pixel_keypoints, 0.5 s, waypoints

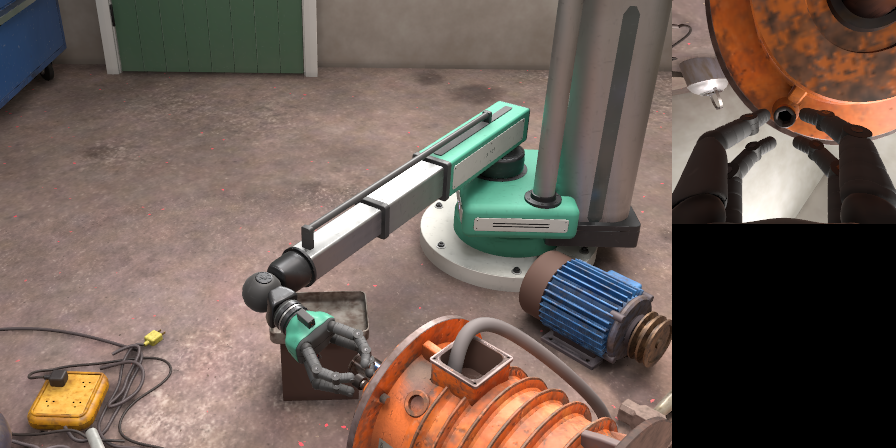R 34 248 1311, 68 51 -53, 73 -55 40, 31, tips 18 -22 146, 18 25 146, -18 18 145, -18 -17 145. Camera 1184, -1 -86 -51

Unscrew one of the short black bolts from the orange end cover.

R467668497508751514519719485t500501501i500498501m500504501r500496501
